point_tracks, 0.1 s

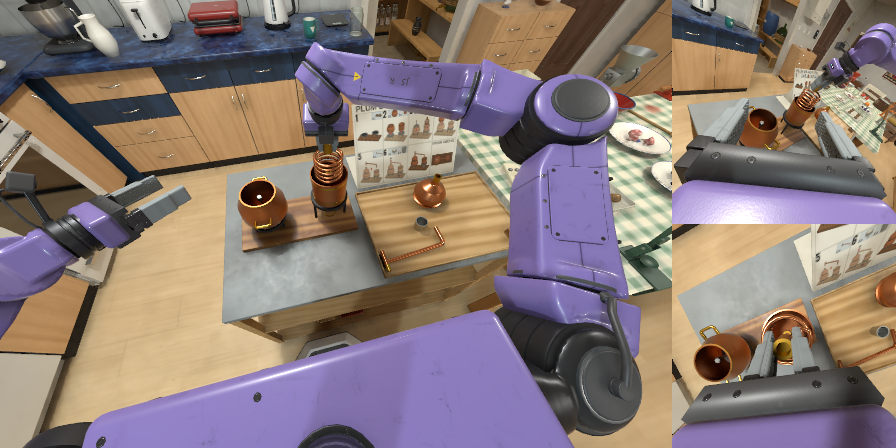R -21 -205 578, 0 19 98, 100 0 0, 24. L -318 -64 418, 52 -60 61, 85 27 -46, 94. Base. Camera 1448, 0 -54 -84
0: (324.9, 112.1, 0.460)
1: (318.2, 143.4, 0.578)
2: (335.3, 143.4, 0.578)
10: (88.6, 228.3, 0.345)
11: (181.0, 194.9, 0.392)
12: (150.2, 183.0, 0.444)
base: (0.000, 0.000, 0.000)

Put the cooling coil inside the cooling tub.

0: (326.1, 132.5, 0.501)
1: (324.0, 158.0, 0.619)
2: (331.2, 157.9, 0.619)
10: (88.7, 228.4, 0.345)
11: (181.2, 195.0, 0.392)
12: (150.3, 183.0, 0.444)
